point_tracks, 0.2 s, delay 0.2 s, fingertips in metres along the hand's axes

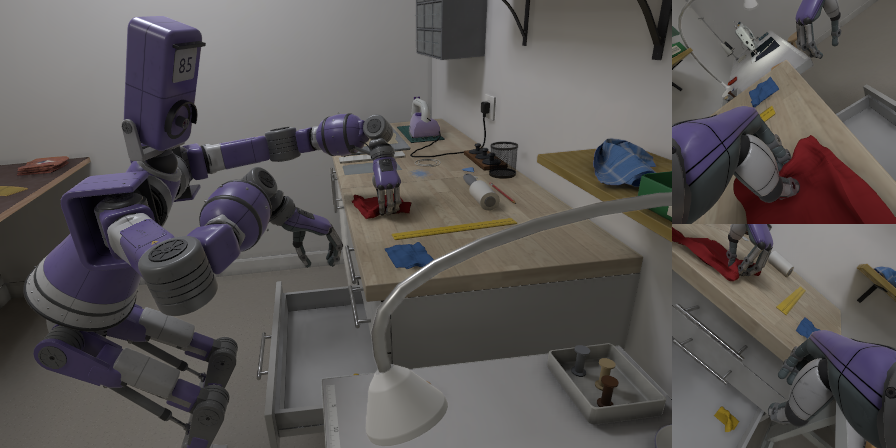R -39 79 1043, 13 90 41, 97 -20 13, 35, tips 15 22 124, 21 72 125, 4 72 126, -13 72 121. L 130 -38 1256, 8 91 40, -12 -39 91, 12, tips 15 -22 125, 21 -48 125, 4 -50 126, -12 -51 122. Base. Camera 1368, -8 -91 -40
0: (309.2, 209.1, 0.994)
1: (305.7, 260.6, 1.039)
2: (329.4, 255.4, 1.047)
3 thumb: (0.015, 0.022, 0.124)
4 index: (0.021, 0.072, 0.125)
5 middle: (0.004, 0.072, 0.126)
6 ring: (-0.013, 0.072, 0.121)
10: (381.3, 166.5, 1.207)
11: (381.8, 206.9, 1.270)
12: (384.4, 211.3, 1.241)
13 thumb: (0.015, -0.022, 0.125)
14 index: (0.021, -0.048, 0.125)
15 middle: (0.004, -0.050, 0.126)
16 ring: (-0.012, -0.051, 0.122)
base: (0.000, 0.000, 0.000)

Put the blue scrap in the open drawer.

0: (330.6, 173.2, 0.960)
1: (324.4, 228.0, 1.005)
2: (349.1, 223.6, 1.012)
3 thumb: (0.015, 0.021, 0.125)
6 ring: (-0.013, 0.071, 0.121)
10: (379.9, 164.0, 1.209)
11: (380.8, 205.4, 1.267)
12: (382.4, 208.1, 1.248)
13 thumb: (0.019, -0.060, 0.111)
14 index: (0.019, -0.030, 0.116)
15 middle: (0.005, -0.041, 0.120)
16 ring: (-0.012, -0.048, 0.122)
